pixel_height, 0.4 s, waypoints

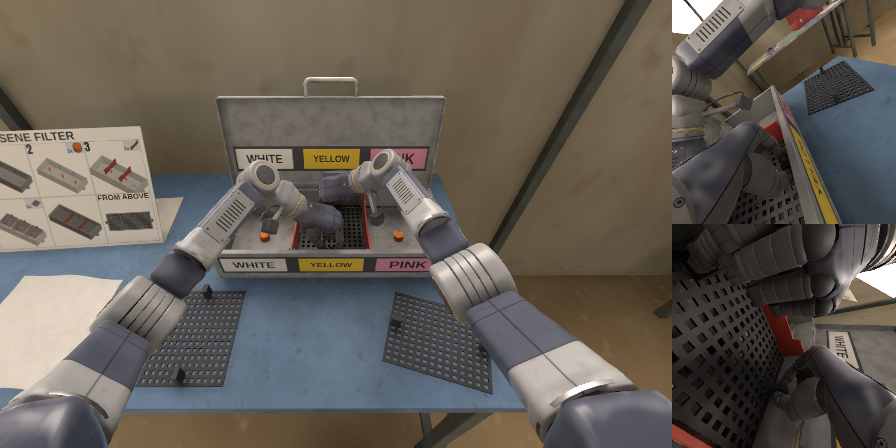R -10 547 629, -7 83 56, -100 -4 -6, 0, tips 16 38 123, 16 58 124, 7 45 62, -10 43 56, -22 42 51. L -11 547 455, 16 99 -7, -99 15 -3, 0, tips 16 -36 124, 16 -56 125, 6 -45 63, -10 -43 56, -22 -42 51. Base. Head 0 45. Camera 616, 0 71 70, 100 0 0

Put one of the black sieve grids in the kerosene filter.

R331201067500500500500t500511496i502488495m500500500r500500500l501499501 L331249068500500500500t501487495i502514495m500500500r500500500l500500500 B500500500
